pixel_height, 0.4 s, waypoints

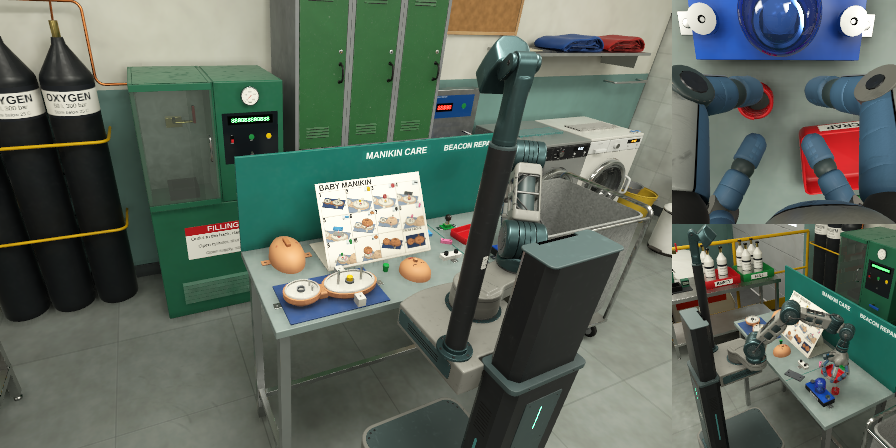R 683 741 1443, 4 98 -20, -93 11 35, 52, tips 0 -35 158, 35 0 157, 0 35 157, -36 0 158. Base. Camera 836, 2 47 88, 100 -5 0

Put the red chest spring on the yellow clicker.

R506226067499500494501t500500500i500500500m500500500r500500500 B500500500
